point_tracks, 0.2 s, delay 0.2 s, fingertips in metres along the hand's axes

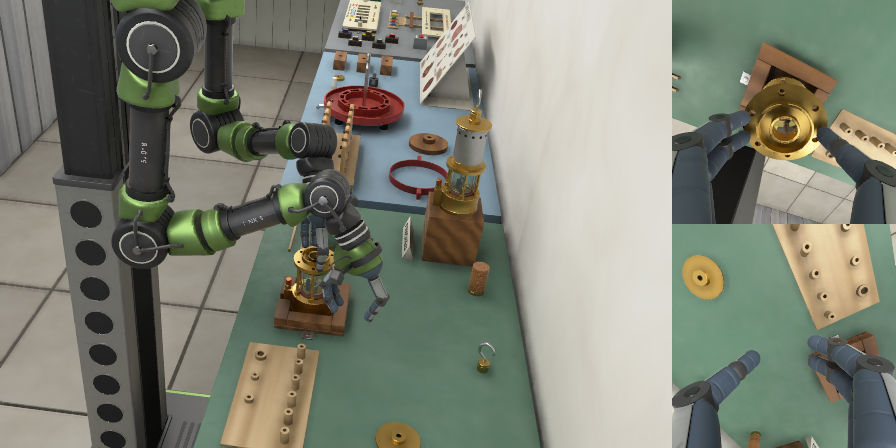R 31 156 1397, -7 84 54, -89 -30 35, 49, tips 0 -34 145, 12 32 147, -12 32 147. L -43 60 1566, -6 84 54, 24 54 -81, 68, tips 0 43 145, 12 -43 147, -12 -42 146. Base. Camera 1901, 8 -84 -54
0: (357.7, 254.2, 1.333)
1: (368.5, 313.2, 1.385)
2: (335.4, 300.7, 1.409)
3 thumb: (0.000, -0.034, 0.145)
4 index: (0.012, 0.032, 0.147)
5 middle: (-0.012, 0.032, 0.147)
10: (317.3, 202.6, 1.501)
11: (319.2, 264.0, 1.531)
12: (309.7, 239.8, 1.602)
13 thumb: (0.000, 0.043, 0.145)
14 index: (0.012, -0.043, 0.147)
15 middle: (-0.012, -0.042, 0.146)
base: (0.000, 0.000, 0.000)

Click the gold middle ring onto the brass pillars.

0: (357.5, 254.1, 1.333)
1: (368.4, 313.2, 1.385)
2: (335.2, 300.7, 1.409)
5 middle: (-0.012, 0.033, 0.147)
10: (317.0, 204.4, 1.504)
11: (318.1, 263.6, 1.539)
12: (310.2, 243.4, 1.598)
13 thumb: (0.000, 0.014, 0.138)
14 index: (0.012, -0.019, 0.143)
15 middle: (-0.012, -0.019, 0.142)
